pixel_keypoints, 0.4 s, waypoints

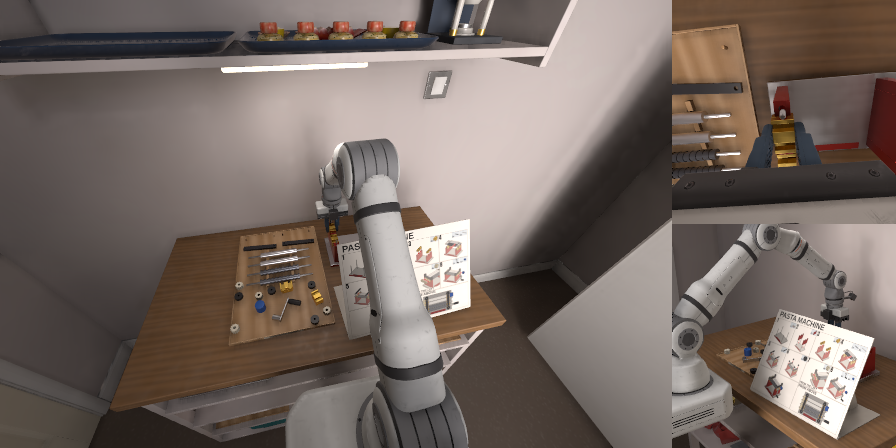R -16 16 935, 0 75 66, 98 -13 15, 25. Base. Camera 1608, 0 -74 -67

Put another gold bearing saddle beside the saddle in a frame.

R495470507492508508498506504 B500500500
